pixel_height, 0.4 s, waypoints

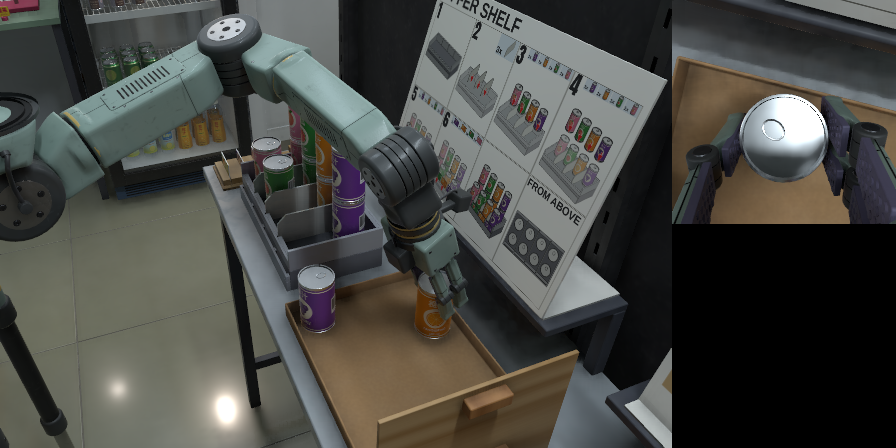R 133 573 627, 28 94 20, 58 0 -81, 52. Base. Camera 655, -1 59 81, 100 1 0

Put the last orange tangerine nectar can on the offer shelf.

R436270115499501500492 B500500500
